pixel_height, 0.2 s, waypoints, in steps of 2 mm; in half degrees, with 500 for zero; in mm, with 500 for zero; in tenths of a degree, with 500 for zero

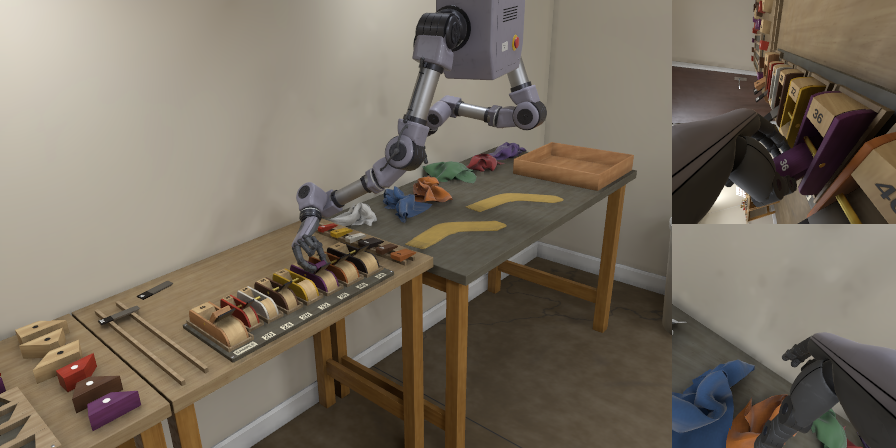R 264 677 2249, 1 99 15, -60 -11 79, 96, tips 15 -12 123, 26 105 124, 5 106 125, -16 106 122, -40 102 103. L -103 771 1542, 49 72 -49, 72 0 70, 29, tips 11 -25 124, 22 -69 125, 5 -69 125, -12 -43 56, -28 -40 51. Base. Camera 1698, -2 39 92, 100 6 0

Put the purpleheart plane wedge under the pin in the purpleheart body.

R414155511t500500500 L317264465500500500485t510449473i498527489m500525488r500500500l500500500
